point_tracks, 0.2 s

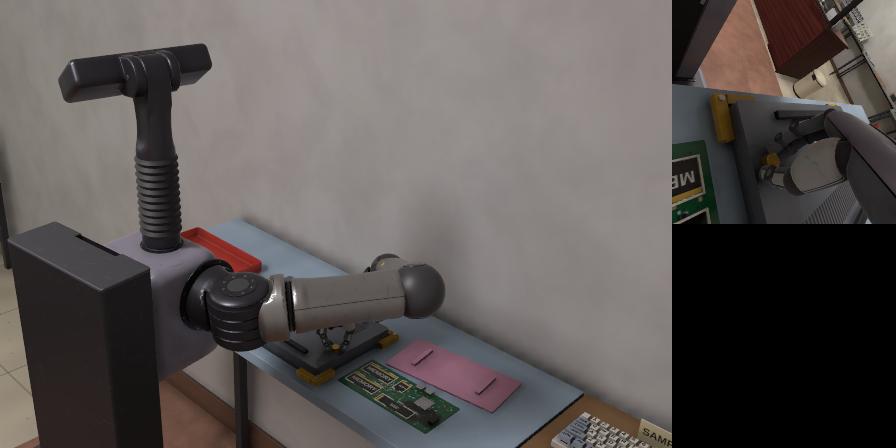R 0 247 1700, -3 91 42, -98 -10 15, 13, tips 13 25 105, 21 50 105, 5 52 106, -9 37 47. Base. Camera 991, 3 -90 -43
0: (336.7, 292.4, 1.650)
1: (342.7, 344.5, 1.698)
2: (326.9, 342.4, 1.703)
3: (0.013, 0.025, 0.105)
4: (0.021, 0.050, 0.105)
5: (0.005, 0.052, 0.106)
6: (-0.009, 0.037, 0.047)
base: (0.000, 0.000, 0.000)

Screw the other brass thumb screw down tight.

0: (336.2, 291.7, 1.651)
1: (343.6, 340.7, 1.709)
2: (325.6, 344.5, 1.694)
3: (0.013, 0.021, 0.104)
4: (0.021, 0.055, 0.105)
5: (0.005, 0.057, 0.105)
6: (-0.009, 0.036, 0.048)
